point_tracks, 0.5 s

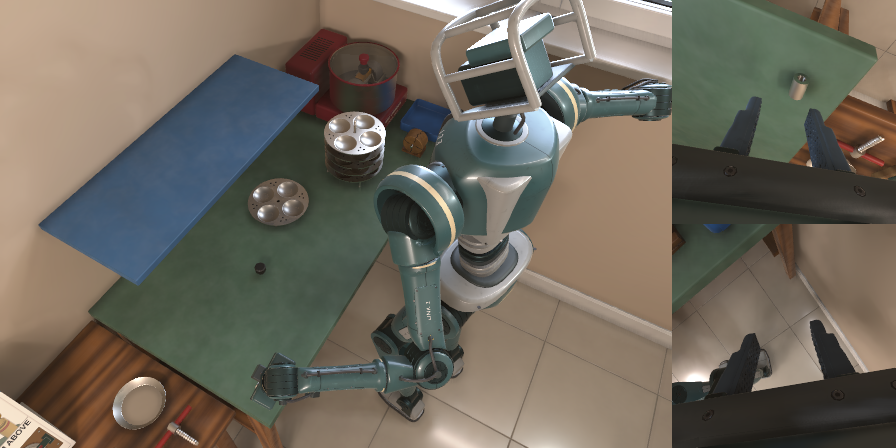R 504 -273 1624, -22 33 92, 80 -48 36, 51. L -162 365 1179, -27 27 92, -45 81 -38, 45. Base. Camera 1242, 0 -60 -80
0: (511.8, 118.6, 1.514)
1: (483.9, 142.6, 1.611)
2: (499.1, 133.4, 1.637)
10: (274.0, 379.9, 1.068)
11: (258.6, 392.3, 1.167)
12: (272.4, 366.6, 1.191)
base: (0.000, 0.000, 0.000)

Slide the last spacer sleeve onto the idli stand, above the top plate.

0: (512.0, 118.7, 1.515)
1: (484.3, 143.0, 1.612)
2: (499.5, 133.9, 1.638)
10: (273.7, 384.7, 1.066)
11: (258.1, 397.0, 1.164)
12: (271.8, 371.1, 1.189)
